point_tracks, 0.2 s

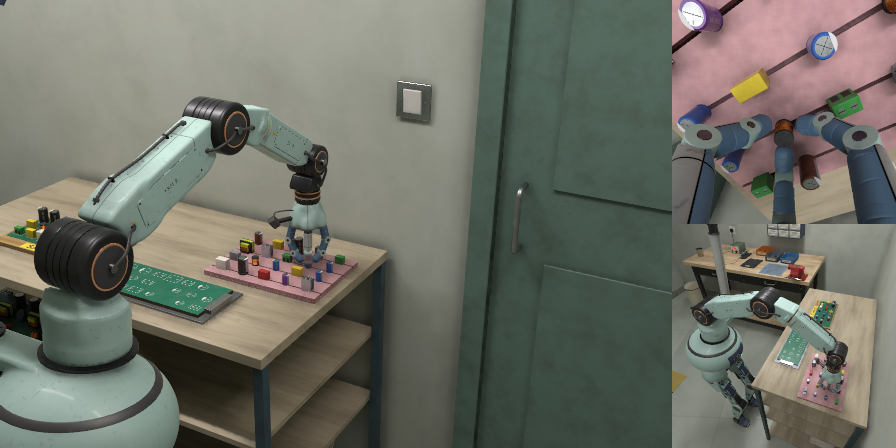R -66 83 2017, -1 92 40, -4 -40 92, 25, tips 0 -21 146, 18 10 147, -18 10 146. Base. Camera 918, 1 -92 -40
0: (306.7, 211.2, 1.969)
1: (307.1, 262.0, 1.996)
2: (307.0, 253.7, 2.037)
3: (0.000, -0.021, 0.146)
4: (0.018, 0.010, 0.147)
5: (-0.018, 0.010, 0.146)
base: (0.000, 0.000, 0.000)

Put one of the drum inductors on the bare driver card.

0: (306.7, 211.7, 1.969)
1: (307.1, 262.2, 1.997)
2: (307.0, 254.2, 2.037)
3: (0.000, -0.018, 0.146)
4: (0.016, 0.009, 0.147)
5: (-0.016, 0.009, 0.147)
